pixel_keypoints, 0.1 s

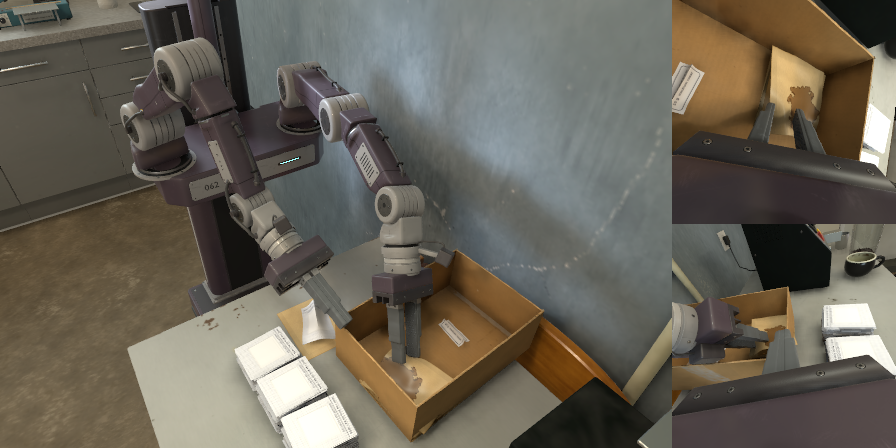R 11 159 768, 62 74 -25, -73 43 -54, 0. L 124 226 807, 5 100 5, -74 7 -67, 30. Camera 726, -1 -78 -63

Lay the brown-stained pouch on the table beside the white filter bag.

R462560500509636501501646501 L566584491560690492576681488
